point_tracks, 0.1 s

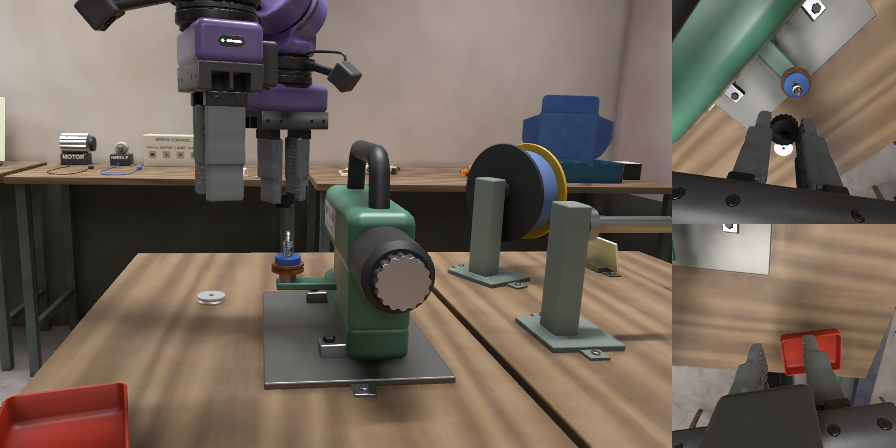R -97 -34 474, -3 98 18, 40 18 -90, 36. L -62 -39 679, -3 98 19, -75 11 -66, 25. Base. Camera 262, 3 -98 -19
0: (216.0, 30.1, 0.452)
1: (210.4, 177.8, 0.499)
2: (225.1, 185.5, 0.449)
10: (283.4, 86.2, 0.655)
11: (266.7, 191.6, 0.664)
12: (297.5, 188.8, 0.694)
base: (0.000, 0.000, 0.000)

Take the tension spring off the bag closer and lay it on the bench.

0: (235.7, 61.0, 0.530)
1: (232.5, 185.6, 0.580)
2: (239.7, 193.6, 0.527)
10: (272.2, 85.6, 0.718)
11: (264.9, 181.3, 0.734)
12: (277.6, 180.4, 0.747)
